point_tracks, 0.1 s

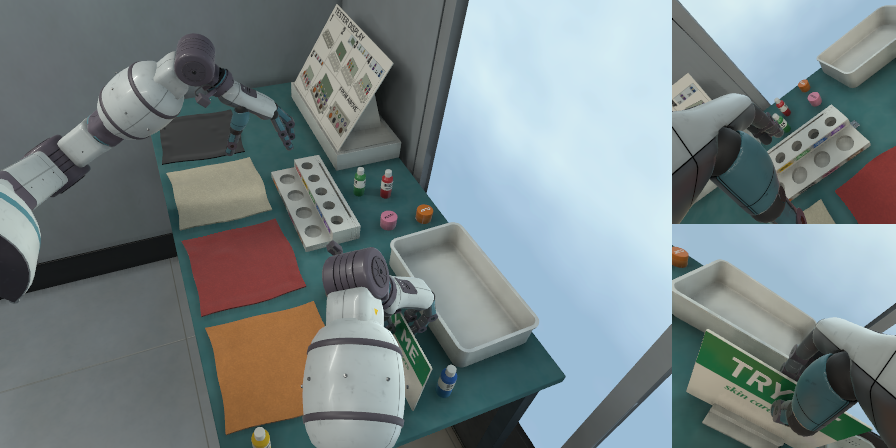R 125 199 988, -3 71 70, 94 -22 27, 16, tips 22 41 152, 30 76 154, 6 78 154. L -185 -189 1216, -4 71 70, -96 16 -21, 119, tips 21 13 152, 30 -130 154, 6 -130 154. Base. Camera 968, 4 -71 -70
0: (406.7, 286.4, 0.903)
1: (390.3, 326.9, 0.983)
2: (406.7, 321.8, 0.993)
3: (0.022, 0.041, 0.152)
4: (0.030, 0.076, 0.154)
5: (0.006, 0.078, 0.154)
10: (254.9, 101.1, 1.131)
11: (229.7, 148.5, 1.201)
12: (286.9, 141.1, 1.230)
13: (0.021, 0.013, 0.152)
14: (0.030, -0.130, 0.154)
15: (0.006, -0.130, 0.154)
base: (0.000, 0.000, 0.000)

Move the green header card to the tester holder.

0: (406.8, 286.3, 0.903)
1: (389.5, 327.0, 0.982)
2: (407.6, 321.4, 0.993)
3: (0.022, 0.039, 0.153)
4: (0.030, 0.078, 0.155)
5: (0.006, 0.078, 0.155)
10: (255.0, 101.2, 1.131)
11: (229.7, 148.6, 1.201)
12: (286.9, 141.2, 1.230)
